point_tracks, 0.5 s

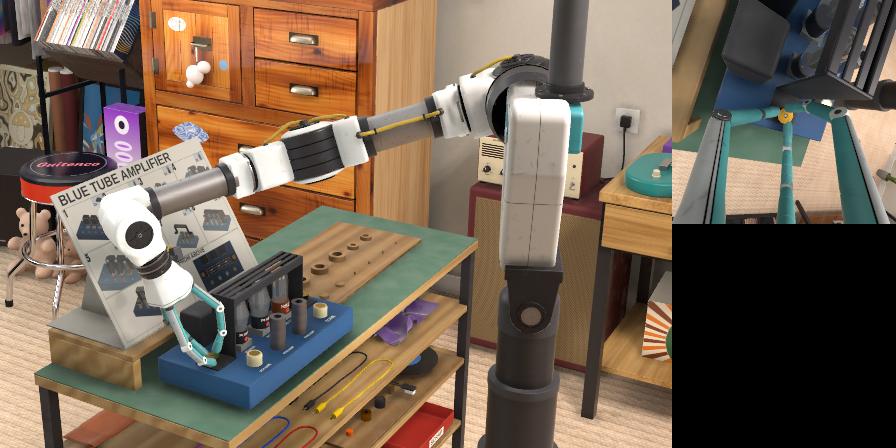R -222 230 1914, 37 77 52, 76 7 -65, 17, tips 0 -13 198, 14 0 198, -11 14 199. Base. Camera 992, 1 -93 -37
0: (178.3, 303.8, 1.852)
1: (201.7, 352.0, 1.926)
2: (216.1, 355.1, 1.902)
3: (0.000, -0.013, 0.198)
4: (0.014, 0.000, 0.198)
5: (-0.011, 0.014, 0.199)
base: (0.000, 0.000, 0.000)

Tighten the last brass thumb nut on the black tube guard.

0: (179.1, 304.2, 1.851)
1: (199.9, 352.4, 1.928)
2: (219.0, 356.0, 1.898)
3: (0.000, -0.021, 0.198)
4: (0.021, 0.005, 0.198)
5: (-0.018, 0.015, 0.199)
